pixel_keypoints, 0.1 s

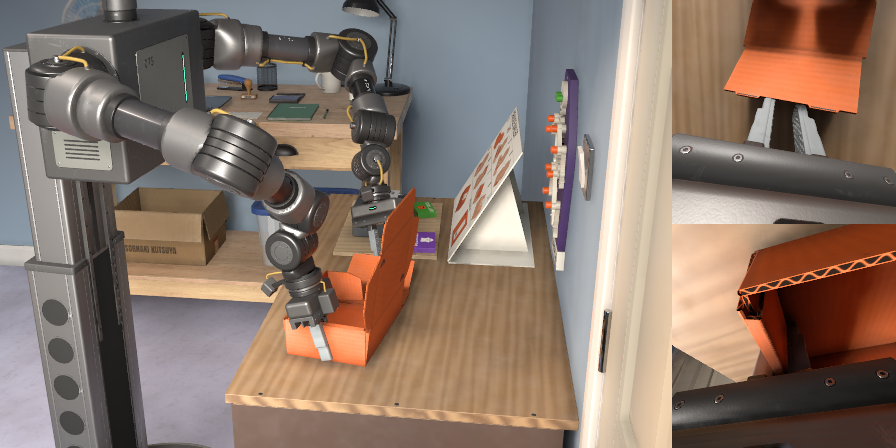R -15 229 1541, 29 92 25, 34 -34 88, 9. L 106 72 1853, 14 98 -11, -87 18 46, 22. Base. Camera 785, -2 -93 -36

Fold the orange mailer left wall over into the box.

R471602502489697504493687501 L537463499540546496553540495 B500500500
